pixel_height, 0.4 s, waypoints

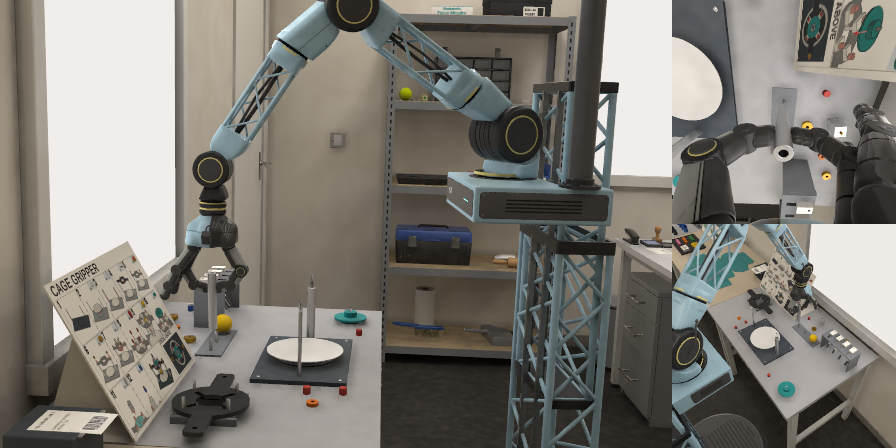R -269 429 1714, -1 100 -1, -100 -1 5, 13, tips 0 -21 157, 30 99 175, 0 15 160, -30 95 176. Base. Camera 574, 0 15 99, 100 -3 0

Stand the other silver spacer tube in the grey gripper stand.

R229255235500500499487t500513493i500500500m500476486r500500500 B500500500
